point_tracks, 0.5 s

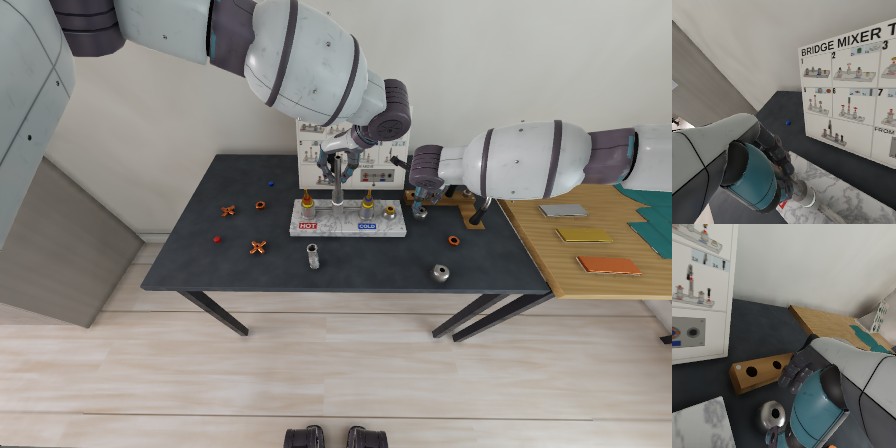R 303 -71 766, 1 61 79, 78 -50 37, 60, tips 21 18 153, 34 98 154, 9 99 155. L 12 -139 654, 0 63 78, 86 40 -32, 6, tips 22 -48 152, 34 -73 153, 8 -77 153. Base. Head 1 52. Camera 1408, 0 -62 -78
0: (435.4, 174.8, 0.671)
1: (415.9, 207.8, 0.751)
2: (430.7, 197.0, 0.781)
3: (0.021, 0.018, 0.153)
4: (0.034, 0.098, 0.154)
5: (0.009, 0.099, 0.155)
10: (339.7, 137.6, 0.561)
11: (343.0, 177.0, 0.650)
12: (335.3, 174.0, 0.658)
13: (0.022, -0.048, 0.152)
14: (0.034, -0.073, 0.153)
15: (0.008, -0.077, 0.153)
base: (0.000, 0.000, 0.000)
head: (0.017, 0.901)

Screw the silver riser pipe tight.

0: (435.3, 174.8, 0.671)
1: (415.8, 207.8, 0.751)
2: (430.6, 197.0, 0.781)
5: (0.009, 0.098, 0.155)
10: (339.5, 137.2, 0.560)
11: (339.0, 177.4, 0.647)
12: (338.8, 172.9, 0.660)
13: (0.025, -0.074, 0.140)
14: (0.032, -0.062, 0.149)
15: (0.008, -0.064, 0.148)
